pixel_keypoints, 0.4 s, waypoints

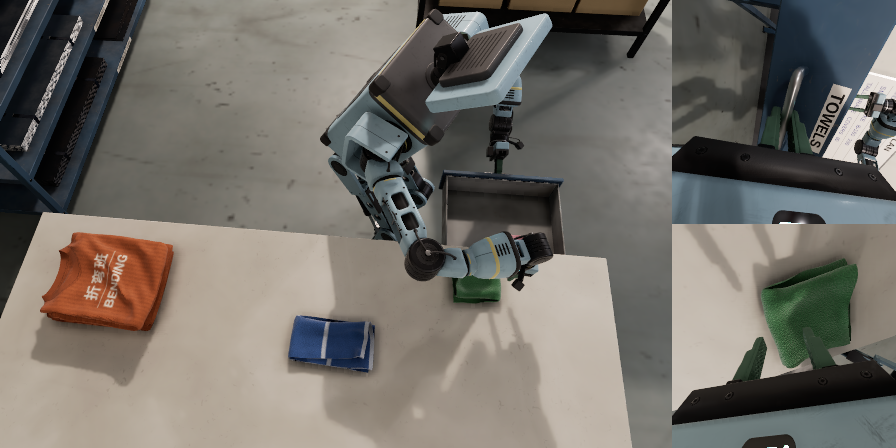R 501 156 1620, -19 43 88, -98 -17 -13, 52. L 615 -180 2021, -8 99 -13, -6 -13 -99, 12. Base. Camera 2418, -3 -46 -89

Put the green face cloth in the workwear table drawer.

R676561529667584527646579527 L661382500661428503659429497 B500500500
